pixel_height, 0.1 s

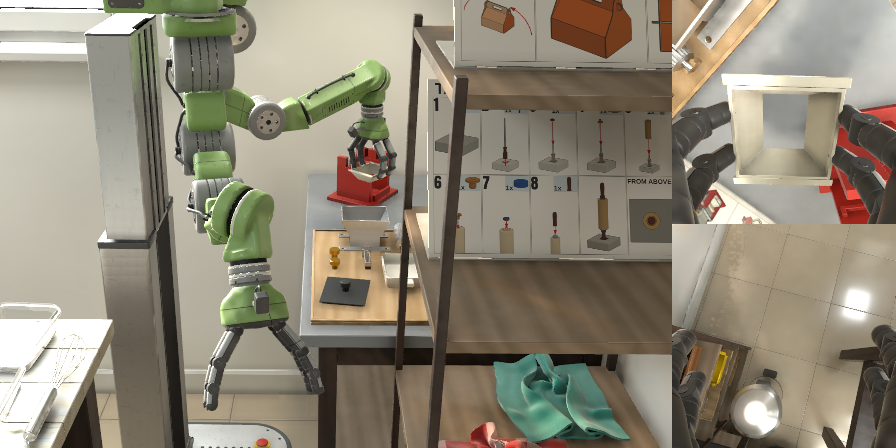R -92 655 918, 13 87 -48, -96 -1 -29, 126, tips 18 -74 147, 18 74 147, -18 74 147, -18 -74 147. L 107 717 2027, 2 100 0, -73 1 69, 74, tips 18 46 147, 18 -44 146, -18 -44 146, -18 45 146. Base. Camera 869, 1 40 92, 100 -2 0

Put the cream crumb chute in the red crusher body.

R262390215i500500500m500500500r500500500 L369155177503495495485t500480497i500536492m500536492r500460491 B500500500
